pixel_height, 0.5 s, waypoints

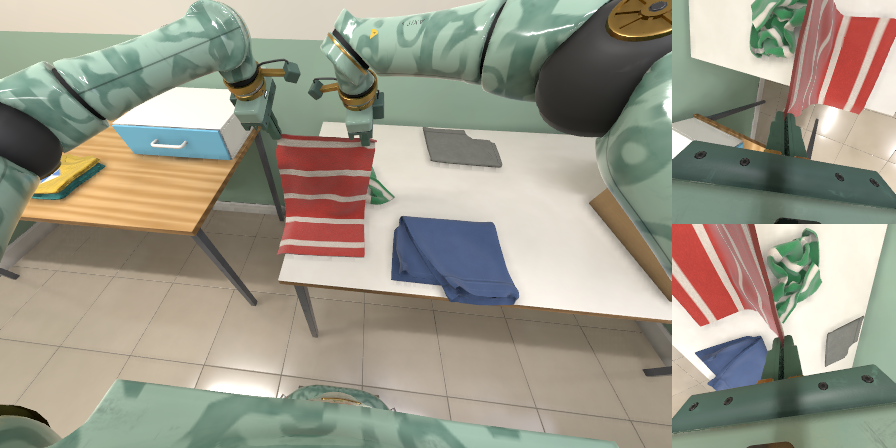R 70 289 486, 22 91 36, 7 -38 92, 3. L -143 280 500, 13 92 36, -9 37 -92, 3. Base. Head 6 51. Camera 563, 0 78 62, 100 0 0

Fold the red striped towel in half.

R363149225501500500498 L282142234501500500497 B500501500
